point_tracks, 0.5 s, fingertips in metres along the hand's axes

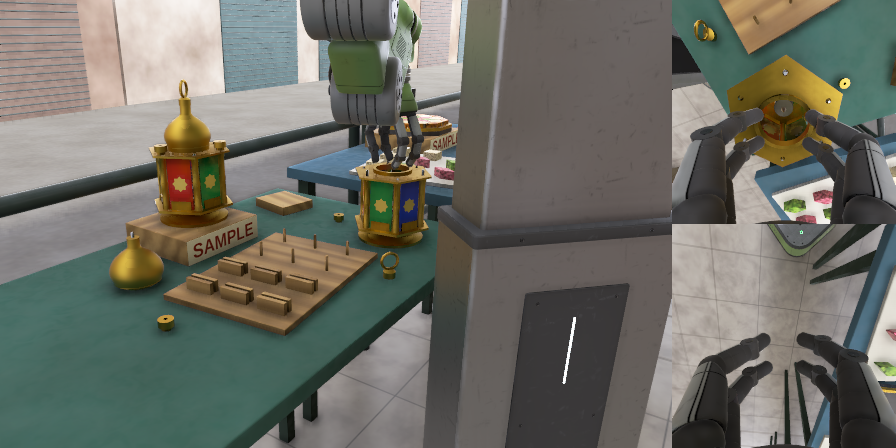R 624 -209 1242, 0 94 33, -90 -15 41, 28, tips 19 -22 146, 18 22 146, -18 22 146, -18 -22 146. L 114 -133 1120, 0 94 34, -55 -28 79, 46, tips 19 31 147, 18 -31 147, -18 -31 147, -18 31 147. Base. Camera 422, 0 -94 -34
0: (623.5, 74.0, 1.201)
1: (626.2, 130.2, 1.232)
2: (602.2, 128.5, 1.252)
3 thumb: (0.019, -0.022, 0.146)
4 index: (0.018, 0.022, 0.146)
5 middle: (-0.018, 0.022, 0.146)
6 ring: (-0.018, -0.022, 0.146)
10: (393.3, 96.4, 1.079)
11: (381.3, 154.0, 1.146)
12: (402.1, 160.1, 1.094)
13 thumb: (0.019, 0.031, 0.147)
14 index: (0.018, -0.031, 0.147)
15 middle: (-0.018, -0.031, 0.147)
16 ring: (-0.018, 0.031, 0.147)
base: (0.000, 0.000, 0.000)

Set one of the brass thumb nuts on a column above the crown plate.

0: (623.6, 73.8, 1.201)
1: (626.3, 130.1, 1.231)
2: (602.2, 128.4, 1.251)
3 thumb: (0.018, -0.023, 0.146)
4 index: (0.018, 0.023, 0.146)
5 middle: (-0.018, 0.023, 0.146)
10: (393.8, 87.7, 1.072)
11: (381.6, 146.2, 1.139)
12: (402.7, 151.9, 1.086)
